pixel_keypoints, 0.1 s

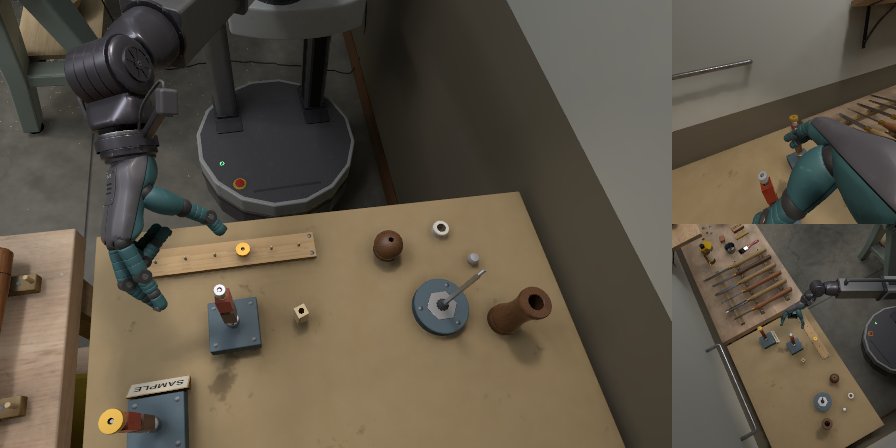R -178 47 511, 57 65 50, -48 76 -44, 93, tips 15 -9 122, 24 103 119, 6 104 123, -8 31 78, -18 32 70. Base. Camera 1616, 11 -44 -89

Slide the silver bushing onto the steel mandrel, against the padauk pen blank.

R270455490377507496326609504t500510500i500491503m500489500r500500499l500500500 B500500500
